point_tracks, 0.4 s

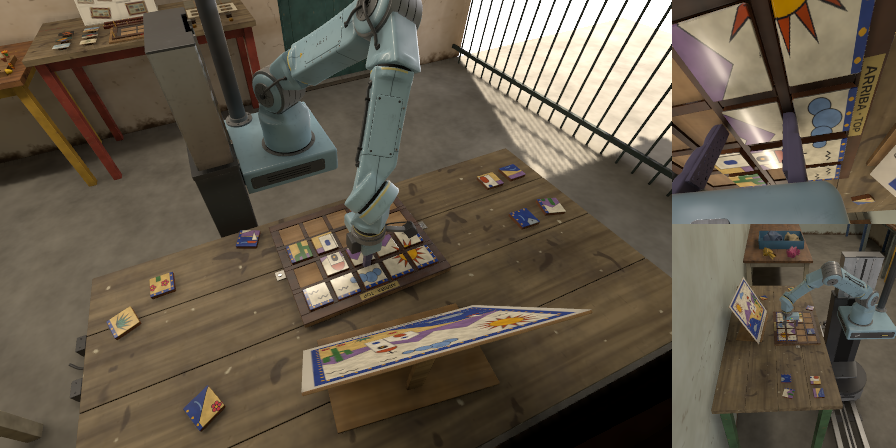R 67 81 759, 1 68 73, 38 68 -63, 62. Base. Camera 656, -4 -66 -75
0: (368.0, 222.8, 0.670)
1: (357.2, 245.9, 0.785)
2: (373.1, 273.1, 0.733)
base: (0.000, 0.000, 0.000)

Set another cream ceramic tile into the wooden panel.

0: (380.7, 203.8, 0.655)
1: (367.4, 229.9, 0.769)
2: (387.5, 255.5, 0.719)
